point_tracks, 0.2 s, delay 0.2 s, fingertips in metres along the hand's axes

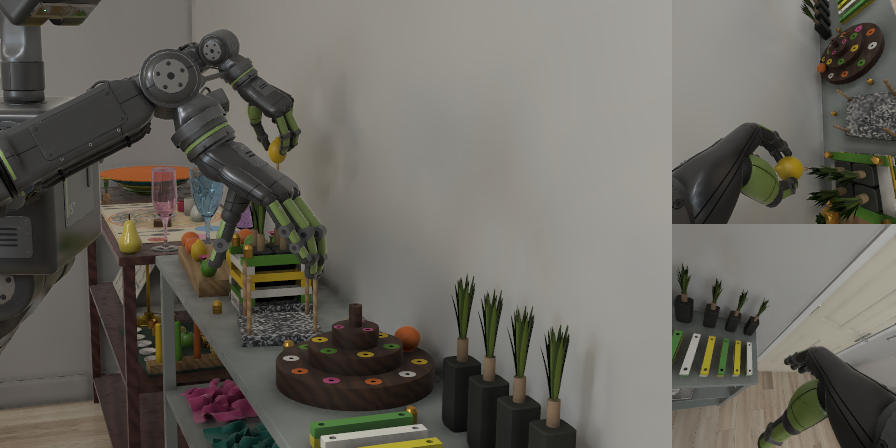R -78 42 1135, -1 98 20, 97 5 -23, 96, tips 15 -12 123, 21 106 124, 4 106 125, -13 107 122, -28 104 102. L -119 -156 2024, 15 86 49, -84 -15 52, 27, tips 15 -26 124, 24 -68 125, 5 -68 125, -10 -43 56, -22 -42 51. Base. Camera 580, 1 -98 -19
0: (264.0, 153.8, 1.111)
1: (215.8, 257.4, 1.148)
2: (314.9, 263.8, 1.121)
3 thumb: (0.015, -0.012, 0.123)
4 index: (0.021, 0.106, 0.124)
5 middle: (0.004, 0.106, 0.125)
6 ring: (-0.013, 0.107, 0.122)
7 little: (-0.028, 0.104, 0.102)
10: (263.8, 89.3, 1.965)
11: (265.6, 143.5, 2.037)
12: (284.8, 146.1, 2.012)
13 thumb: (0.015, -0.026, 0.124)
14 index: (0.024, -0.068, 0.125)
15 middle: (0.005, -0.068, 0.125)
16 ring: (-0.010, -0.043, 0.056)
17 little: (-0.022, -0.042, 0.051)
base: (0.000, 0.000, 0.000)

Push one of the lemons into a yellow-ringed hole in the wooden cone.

0: (264.3, 154.1, 1.111)
1: (216.2, 257.6, 1.148)
2: (315.3, 264.0, 1.121)
10: (284.3, 107.7, 1.886)
11: (291.5, 164.1, 1.952)
12: (304.0, 166.4, 1.932)
13 thumb: (0.017, -0.051, 0.116)
14 index: (0.022, -0.055, 0.121)
15 middle: (0.005, -0.056, 0.120)
17 little: (-0.021, -0.041, 0.051)
